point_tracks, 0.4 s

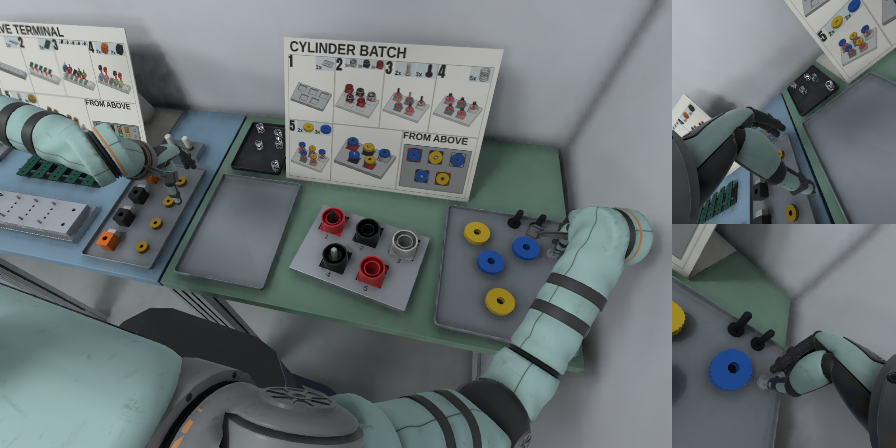R 418 36 677, 8 54 84, 54 -73 42, 5, tips 13 27 105, 20 44 106, 5 47 106. L -301 -85 720, 8 55 83, -5 84 -54, 76, tips 13 6 104, 17 -83 105, 3 -83 105. Base. Camera 661, -8 -55 -83
0: (592.3, 204.6, 0.576)
1: (557.2, 247.4, 0.671)
2: (561.1, 237.2, 0.682)
3: (0.013, 0.027, 0.105)
4: (0.020, 0.044, 0.106)
5: (0.005, 0.047, 0.106)
10: (152.9, 135.2, 0.620)
11: (176.2, 199.8, 0.694)
12: (189.8, 162.3, 0.746)
13: (0.013, 0.006, 0.104)
14: (0.017, -0.083, 0.105)
15: (0.003, -0.083, 0.105)
base: (0.000, 0.000, 0.000)

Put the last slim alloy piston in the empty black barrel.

0: (592.1, 198.4, 0.565)
1: (556.8, 241.8, 0.661)
2: (559.9, 233.7, 0.669)
3: (0.014, 0.041, 0.100)
4: (0.019, 0.039, 0.104)
5: (0.005, 0.042, 0.103)
10: (153.0, 135.2, 0.620)
11: (176.4, 199.7, 0.694)
12: (189.9, 162.3, 0.746)
13: (0.013, 0.005, 0.104)
